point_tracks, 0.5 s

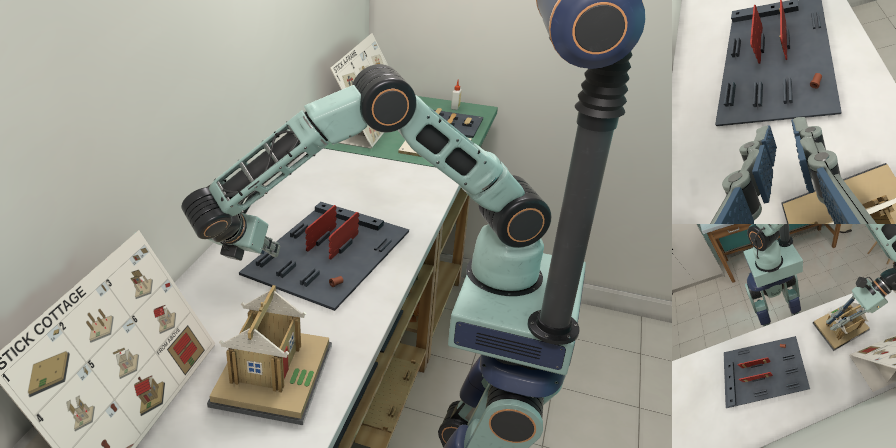R -144 49 1431, 26 24 93, 93 18 -31, 20. Base. Camera 1023, 0 -85 -53
0: (242.7, 233.7, 1.319)
1: (256.6, 244.9, 1.438)
2: (274.1, 248.6, 1.425)
base: (0.000, 0.000, 0.000)

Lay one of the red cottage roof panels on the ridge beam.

0: (255.9, 232.5, 1.444)
1: (271.0, 241.0, 1.562)
2: (286.5, 245.2, 1.547)
